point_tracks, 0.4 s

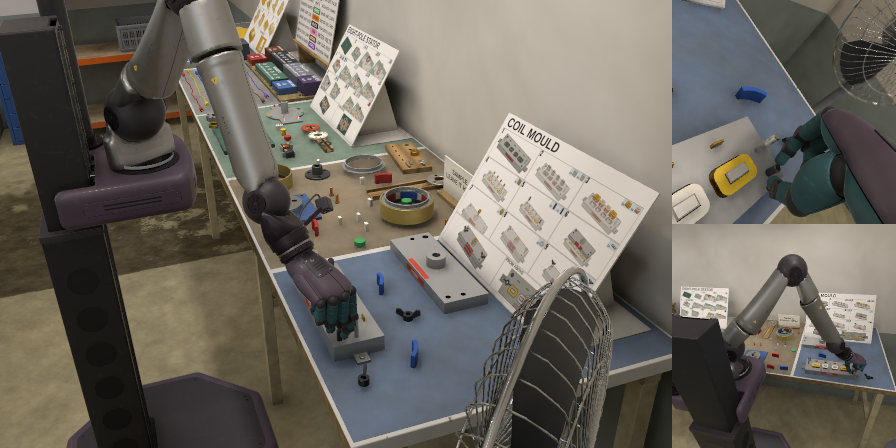R 1 170 1089, 8 91 42, 74 22 -63, 6, tips 16 33 124, 17 61 125, 7 45 63, -10 43 56, -22 41 51. Base. Camera 706, -4 -89 -46
0: (329.4, 262.9, 1.039)
1: (330.1, 325.6, 1.097)
2: (341.7, 330.7, 1.081)
3: (0.016, 0.033, 0.124)
4: (0.017, 0.061, 0.125)
5: (0.007, 0.045, 0.063)
6: (-0.010, 0.043, 0.056)
7: (-0.022, 0.041, 0.051)
base: (0.000, 0.000, 0.000)

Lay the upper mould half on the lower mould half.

0: (328.2, 234.8, 1.017)
1: (328.8, 300.2, 1.075)
2: (341.2, 305.1, 1.058)
3: (0.016, 0.031, 0.124)
4: (0.016, 0.063, 0.125)
5: (0.007, 0.042, 0.072)
6: (-0.010, 0.040, 0.063)
7: (-0.021, 0.039, 0.058)
